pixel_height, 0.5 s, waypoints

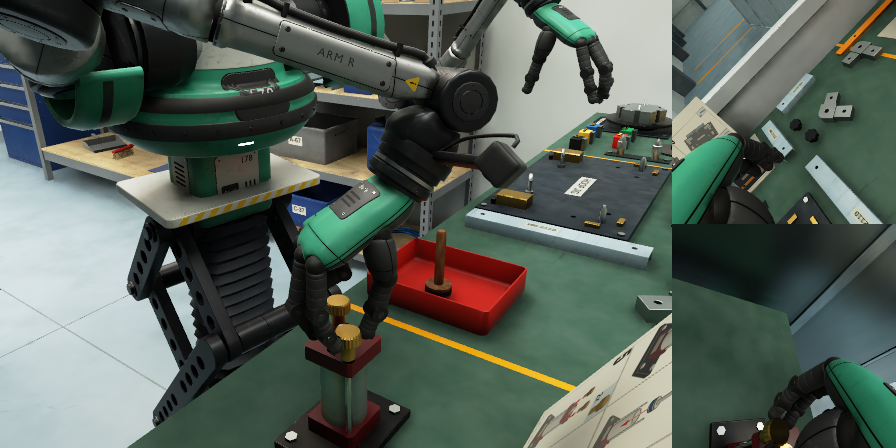R 3 289 426, 1 100 0, -94 1 -33, 18, tips 15 28 124, 24 61 126, 7 62 125, -11 43 56, -23 42 51. L 363 177 934, 1 100 0, -66 1 75, 96, tips 15 12 123, 21 -106 124, 4 -106 125, -12 -107 122, -28 -104 102. Base. Camera 435, -1 40 92, 100 2 0

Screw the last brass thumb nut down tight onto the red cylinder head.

R346328147500435499508t500497500i499504500m500504500r500500500l501499500 L559090258 B500500500
